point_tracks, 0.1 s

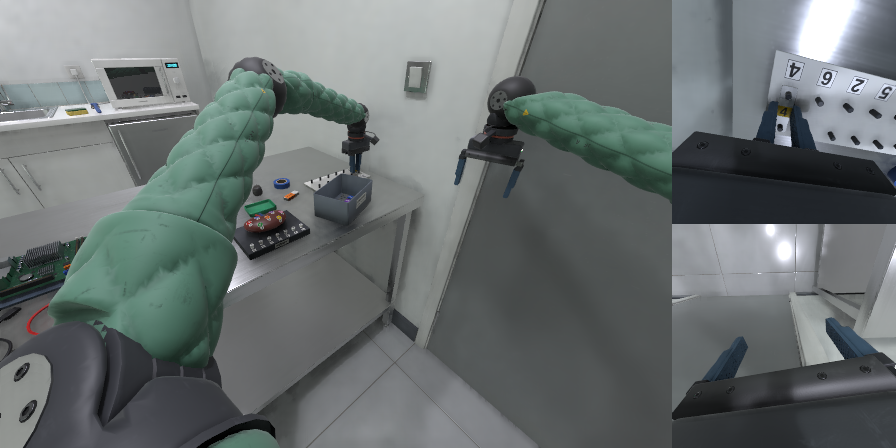R 384 -100 677, 1 83 55, -77 -35 53, 110. L 80 -229 1066, 0 83 56, -78 35 -52, 19. Camera 429, 0 -83 -56
0: (495.9, 139.0, 0.610)
1: (508.1, 192.0, 0.642)
2: (455.2, 178.7, 0.711)
10: (355.3, 138.9, 0.999)
11: (350.6, 169.2, 1.056)
12: (357.5, 167.0, 1.076)

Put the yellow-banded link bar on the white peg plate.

0: (495.8, 139.0, 0.610)
1: (508.1, 192.0, 0.642)
2: (455.1, 178.8, 0.711)
10: (355.2, 139.5, 1.001)
11: (352.3, 169.2, 1.063)
12: (355.9, 168.0, 1.073)
